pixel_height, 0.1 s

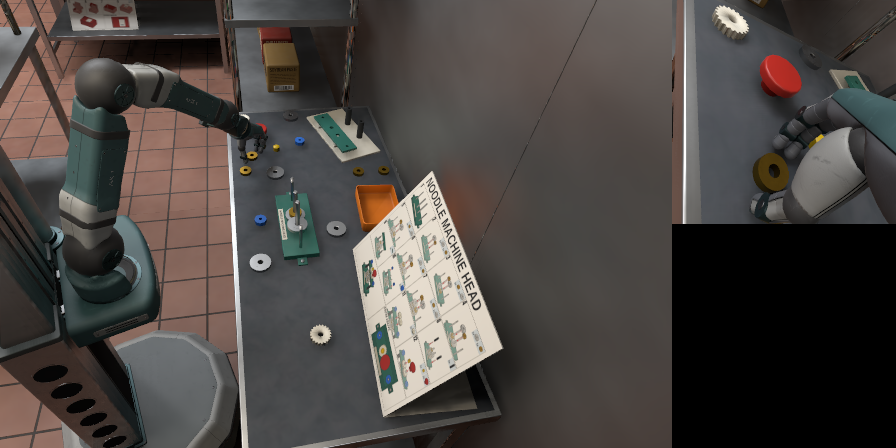R -197 868 1076, 0 100 0, 50 0 86, 47, tips 15 16 124, 24 77 126, 7 78 125. Base. Camera 883, 5 73 68, 100 -7 0

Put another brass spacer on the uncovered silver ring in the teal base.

R251153014500500500492t500506500i500494500m500494500
